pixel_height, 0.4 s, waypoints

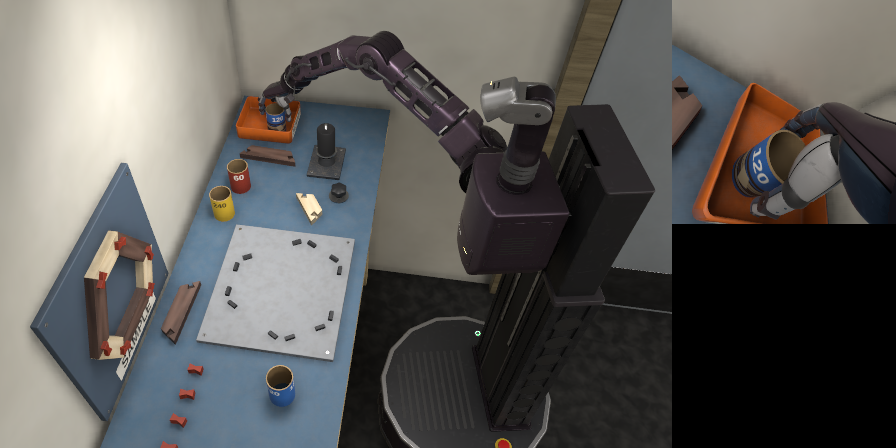R -173 1102 1331, 0 100 0, -89 0 45, 69, tips 13 -2 105, 20 80 106, 5 80 106, -8 34 53, -18 33 48. Base. Camera 1165, 0 77 64, 100 0 0

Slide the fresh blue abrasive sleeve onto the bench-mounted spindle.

R273102117500481500499t500500500i500500500m500500500r500499502l500500502 B500500500
